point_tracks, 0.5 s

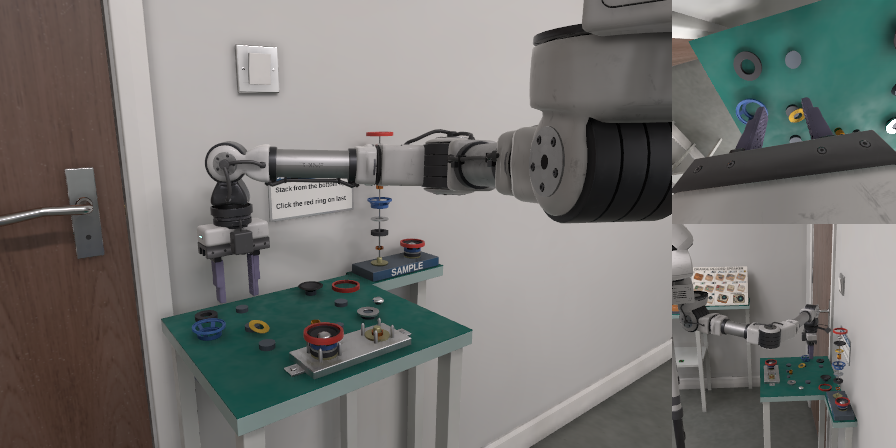R -171 117 832, 3 98 21, 83 -14 53, 49. Base. Camera 354, -2 -98 -22
0: (231.8, 222.7, 0.806)
1: (217.7, 294.6, 0.813)
2: (255.0, 286.1, 0.850)
base: (0.000, 0.000, 0.000)

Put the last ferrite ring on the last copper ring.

0: (198.2, 229.5, 0.832)
1: (184.6, 298.7, 0.841)
2: (222.1, 290.2, 0.878)
